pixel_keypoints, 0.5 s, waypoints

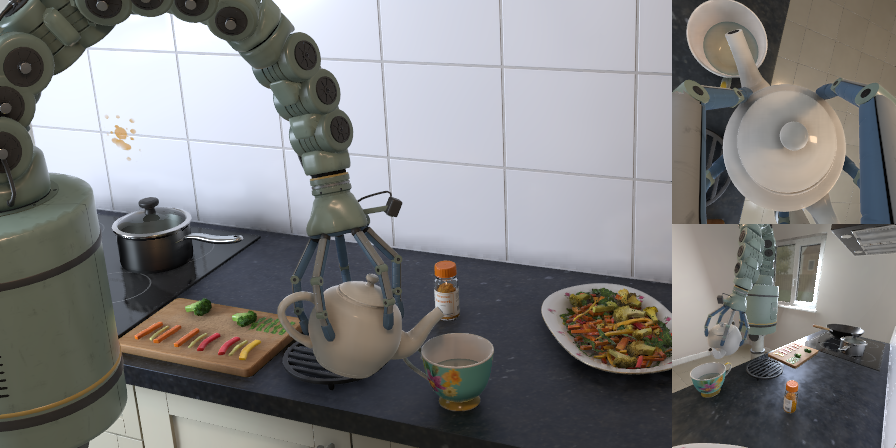R 31 147 1682, 19 98 5, -92 19 -34, 132, tips 0 -69 192, 67 -22 192, 42 58 192, -45 61 192, -69 -22 192. Camera 918, -8 -93 -37

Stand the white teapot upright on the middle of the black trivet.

R465503563535572557462632570t500546493i437520486m461445487r540445489l565520487
